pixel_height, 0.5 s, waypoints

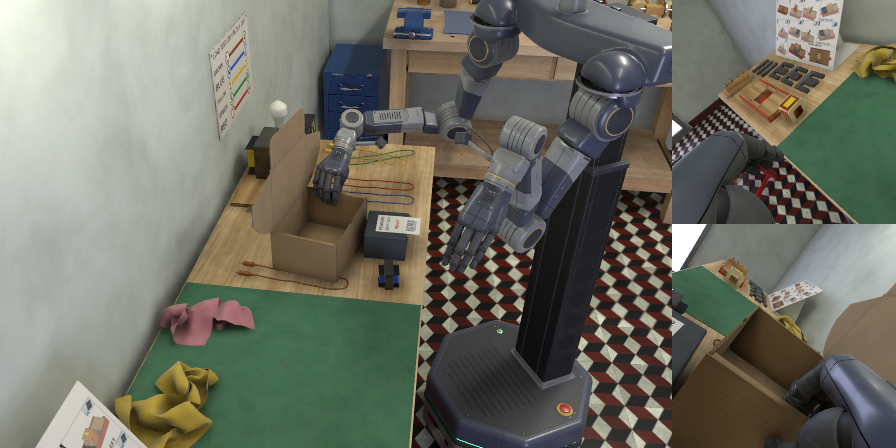R -16 998 1542, -15 90 -41, -31 -43 -84, 9, tips 15 32 125, 21 56 126, 4 56 126, -12 58 122, -27 68 109. L 234 783 1043, -19 98 11, 50 0 86, 96, tips 15 12 123, 21 -106 124, 4 -106 125, -13 -107 122, -28 -104 102. Base. Camera 1089, -1 57 82, 100 1 0

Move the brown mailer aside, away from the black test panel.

R332194107500500500491t502520493i499489496m500495497r500499500l500499500 L459244306500500500500 B500500500
